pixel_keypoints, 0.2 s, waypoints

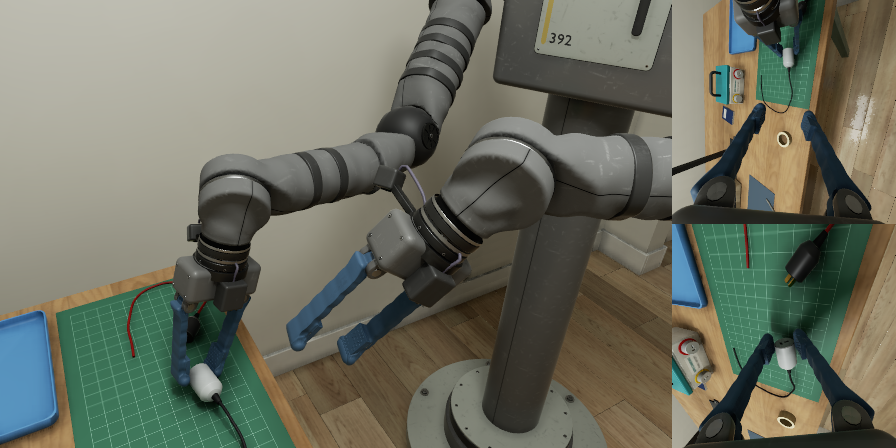R -185 191 733, -26 91 33, 73 -4 69, 31. L -9 121 579, -64 66 38, 72 35 60, 58. Camera 596, 0 -84 -54

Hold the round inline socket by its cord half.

R398570492360690490374688463 L557541463504667467448641464
